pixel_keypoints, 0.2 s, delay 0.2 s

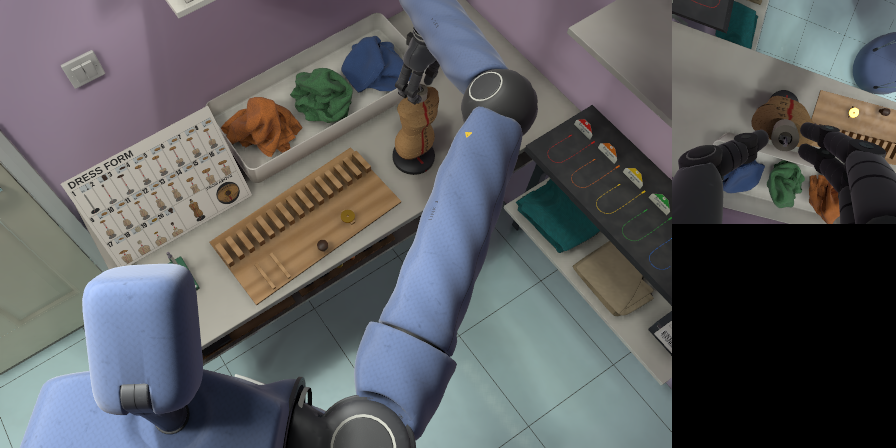R 213 -346 1670, 5 46 89, -67 67 -31, 39, tips 0 -32 176, 15 30 177, -15 30 178. Base. Camera 1668, -5 -45 -89

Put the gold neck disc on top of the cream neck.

R573229476579266479562295475t500493500i500507500m500507500 B500500500
